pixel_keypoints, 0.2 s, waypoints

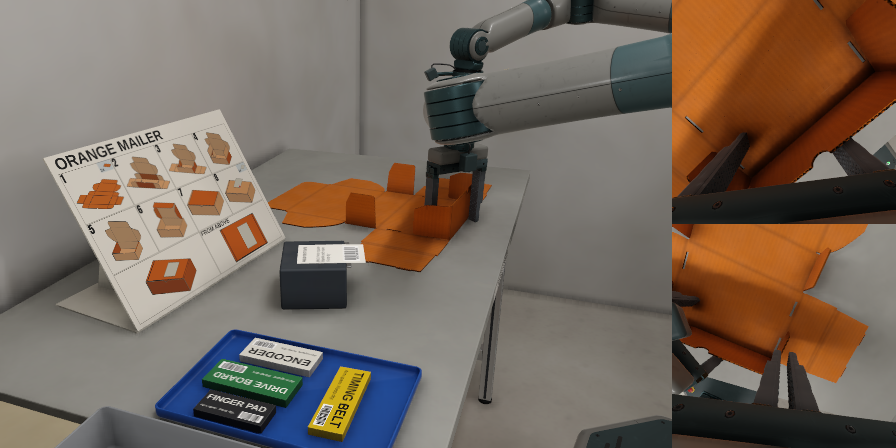R 303 -162 1473, 1 93 37, 19 -36 91, 11. L 259 -9 1364, -1 93 36, 88 -16 45, 109. Base. Camera 1292, -1 -93 -37

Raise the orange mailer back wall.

R614319513612396510609390515 L617427505637496505589511505 B500500500
